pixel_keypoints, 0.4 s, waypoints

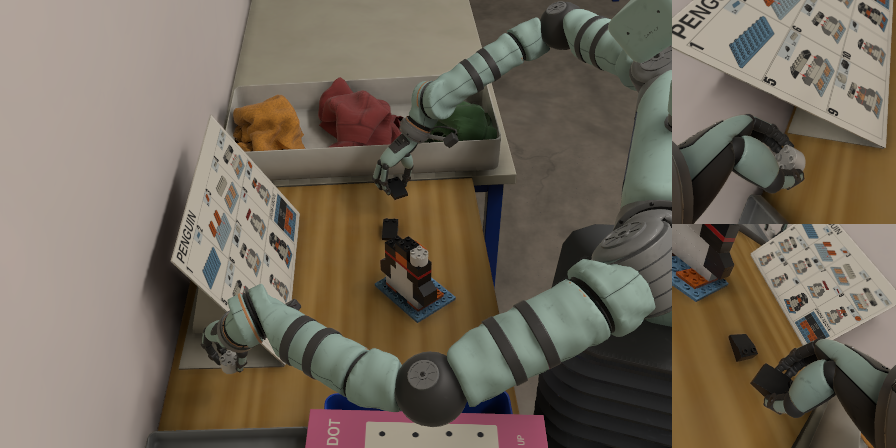R 125 -81 1659, 7 76 65, -92 29 -25, 26, tips 12 19 104, 20 57 106, 5 57 105. L -175 226 1288, 7 76 64, 81 34 -48, 24, tips 13 -20 104, 20 -57 105, 5 -57 105. Base. Camera 1083, -7 -76 -65

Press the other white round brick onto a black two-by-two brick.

R556372500564438499551445501t503525492i498487496m500489496 L389571475406659478396643476t502476492i498512496m500511496 B500500500
